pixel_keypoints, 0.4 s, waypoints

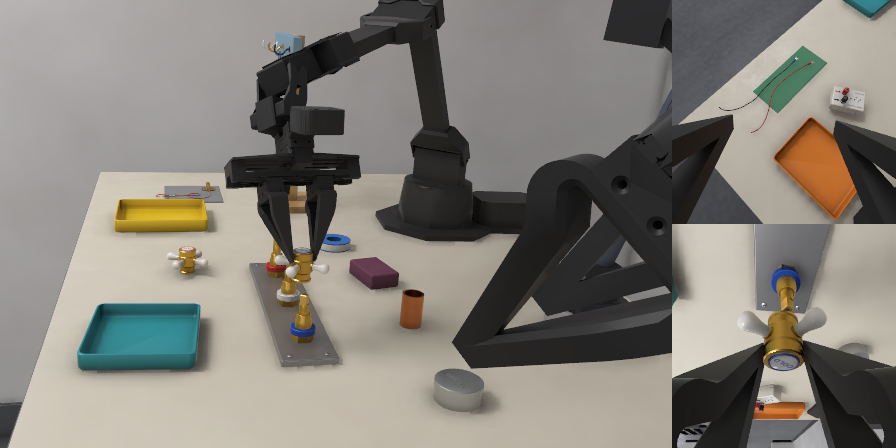R -37 30 784, 13 98 -17, 92 -5 39, 24. L 69 32 243, -59 61 54, 59 -14 80, 66. Camera 374, 6 -95 -29

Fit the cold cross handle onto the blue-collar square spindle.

R458391502456548505485544500 L927257501738597500646691500
